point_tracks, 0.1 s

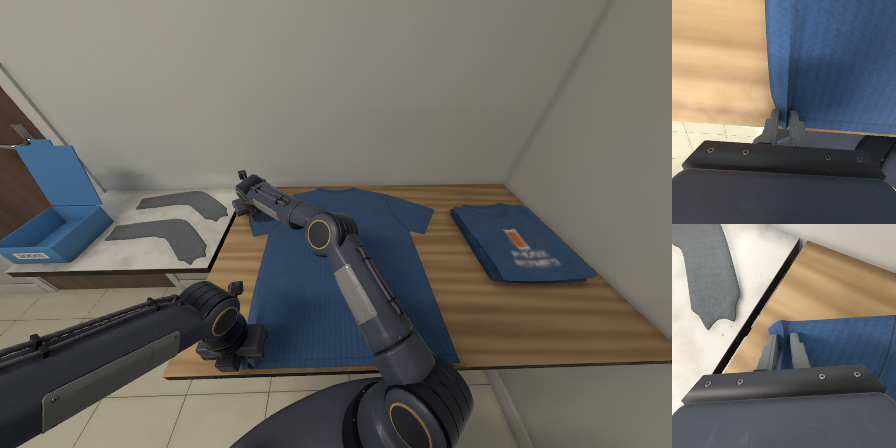R -325 -48 854, -36 23 90, 82 -38 42, 18. L -191 293 487, 1 74 67, 100 -2 2, 15. Base. Head -22 42. Camera 560, 0 -74 -68
0: (250.4, 200.1, 0.746)
1: (245.0, 212.2, 0.846)
2: (254.6, 208.7, 0.862)
10: (229.2, 336.0, 0.406)
11: (255.1, 357.7, 0.487)
12: (239.0, 358.2, 0.487)
base: (0.000, 0.000, 0.000)
head: (-0.387, 0.740)

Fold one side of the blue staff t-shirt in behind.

0: (251.1, 200.4, 0.749)
1: (247.0, 212.1, 0.852)
2: (254.5, 209.3, 0.864)
10: (231.5, 336.6, 0.408)
11: (255.6, 358.3, 0.489)
12: (241.3, 358.7, 0.488)
